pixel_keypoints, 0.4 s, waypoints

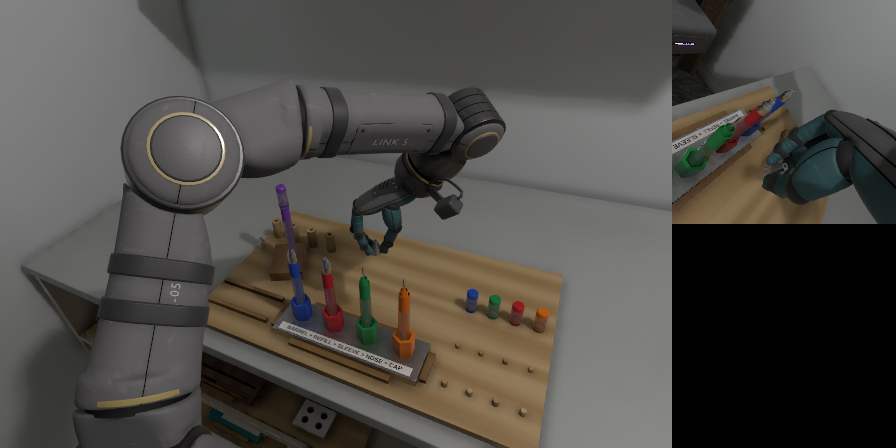R 58 32 615, 7 80 60, -96 -12 27, 5, tips 12 30 104, 21 48 105, 5 47 105. Base. Camera 1354, -9 -80 -59

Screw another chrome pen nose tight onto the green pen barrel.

R526427391535545410520548395t501510496i499494498m500497499 B500500500
